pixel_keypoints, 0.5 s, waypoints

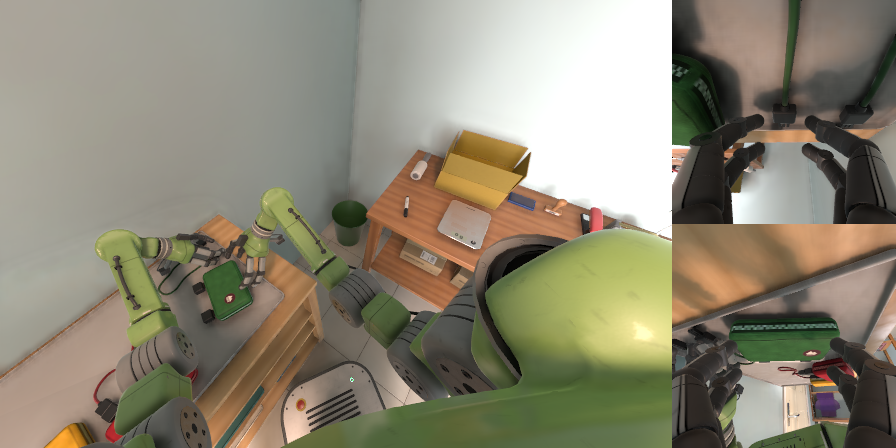R -288 137 678, -53 76 38, 57 65 -51, 103, tips 18 -60 146, 18 59 146, -18 59 146, -18 -59 146. L -425 89 773, 39 14 91, -76 -51 40, 44, tips 18 30 146, 18 -30 146, -18 -30 146, -18 30 146. Base. Head -22 52. Camera 704, 0 -62 -79

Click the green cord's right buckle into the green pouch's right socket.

R420523499397542502413592496i500500500m500500500r500500500 L343538514373531514384549510i500500501m500500501r500501500 B500500500
